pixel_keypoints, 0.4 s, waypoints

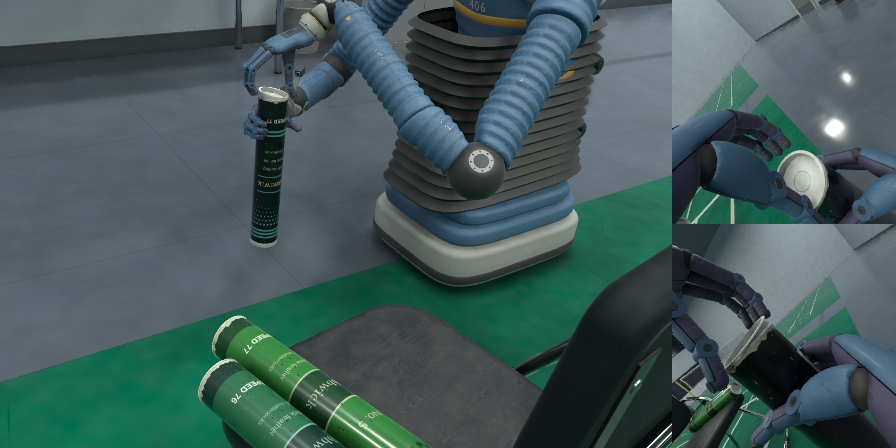R -126 -227 1531, 38 48 -79, -92 10 -38, 64, tips 9 5 145, 23 85 142, 6 83 142, -10 88 137. L -142 -304 1504, -23 87 44, 88 -1 47, 87, tips 15 9 143, 23 -92 142, 6 -93 142, -10 -94 137. Camera 1080, 7 -86 -50

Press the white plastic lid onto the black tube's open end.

R430326500459351498430354502t503521502i499481498m500492499r500495499 L452225504460308504414295499t500505498i500496500m500496500r500496500
